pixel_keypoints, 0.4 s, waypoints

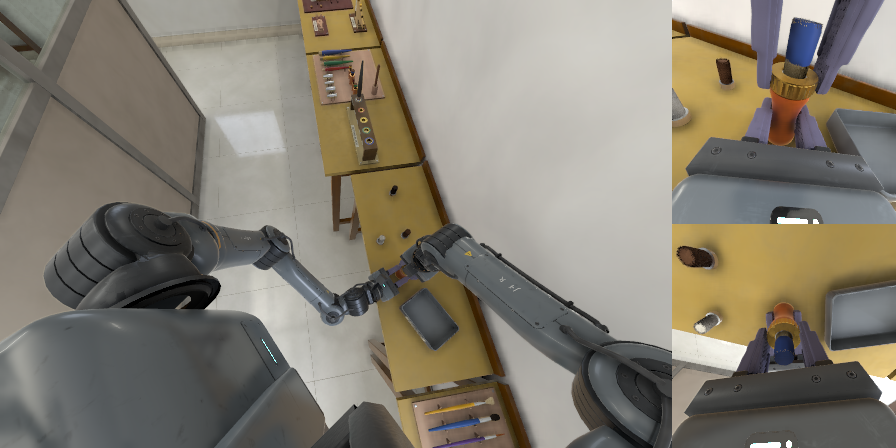R 237 146 726, 1 36 93, 60 75 -30, 42. L 239 166 780, 85 -37 37, 49 81 -31, 34. Base. Camera 826, 0 -36 -93

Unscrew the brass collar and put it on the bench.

R584554500563565488579566512 L540594500569573507566565493 B500500499
